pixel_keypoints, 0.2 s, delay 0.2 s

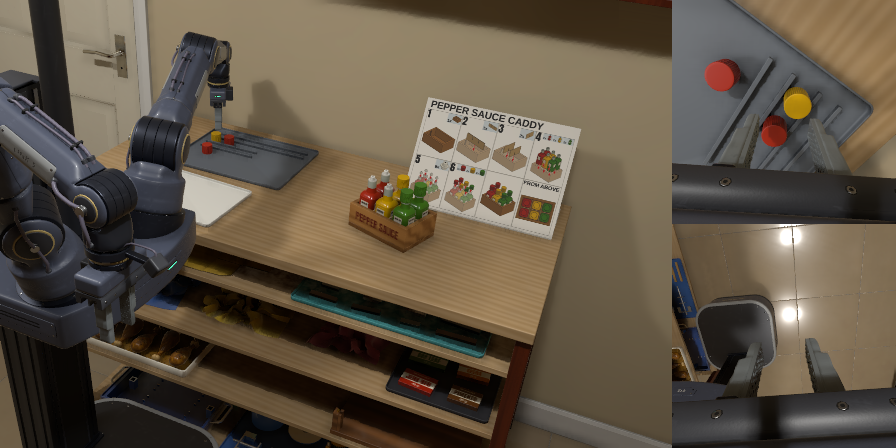R -336 156 1113, -7 86 50, -39 44 -81, 40. L -366 -317 2249, -7 86 51, -12 -51 85, 46. Base. Camera 962, 7 -86 -50

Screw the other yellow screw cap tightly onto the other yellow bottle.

R276554500294635500270667500 L382292500 B473504498
